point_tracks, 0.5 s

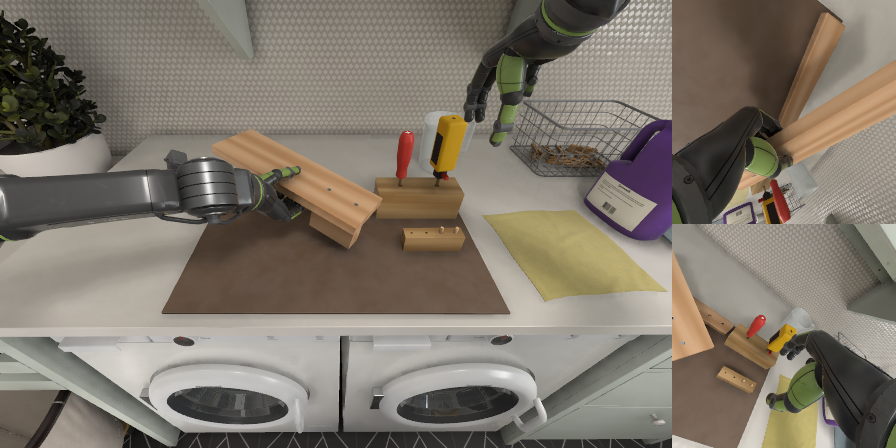R 217 -145 407, 2 75 66, 1 -67 75, 64, tips 15 7 124, 24 86 125, 6 87 125, -10 40 66, -21 39 59. L -87 -92 560, 51 -57 64, 12 -69 -72, 11, tips 10 -31 125, 21 -56 124, 5 -58 124, -13 -58 121, -28 -58 109. Base. Head 0 41. Camera 438, 0 -75 -66
0: (519.4, 21.5, 0.328)
1: (496.7, 135.4, 0.376)
2: (474.1, 112.0, 0.439)
3: (0.015, 0.007, 0.124)
4: (0.024, 0.086, 0.125)
5: (0.006, 0.087, 0.125)
6: (-0.010, 0.040, 0.066)
7: (-0.021, 0.039, 0.059)
10: (248.7, 209.6, 0.483)
11: (291.6, 170.5, 0.549)
12: (291.4, 183.0, 0.571)
13: (0.010, -0.031, 0.125)
14: (0.021, -0.056, 0.124)
15: (0.005, -0.058, 0.124)
16: (-0.013, -0.058, 0.121)
17: (-0.028, -0.058, 0.109)
base: (0.000, 0.000, 0.000)
head: (-0.001, 0.719)

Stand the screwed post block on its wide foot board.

0: (519.8, 21.1, 0.327)
1: (497.0, 135.4, 0.375)
2: (474.2, 111.9, 0.438)
3: (0.014, 0.007, 0.124)
6: (-0.010, 0.041, 0.066)
7: (-0.021, 0.039, 0.060)
10: (235.8, 197.9, 0.441)
11: (287.5, 161.6, 0.508)
12: (290.2, 171.8, 0.519)
13: (0.020, -0.078, 0.100)
14: (0.019, -0.027, 0.108)
15: (0.005, -0.047, 0.119)
16: (-0.012, -0.050, 0.118)
17: (-0.026, -0.054, 0.108)
head: (-0.004, 0.719)
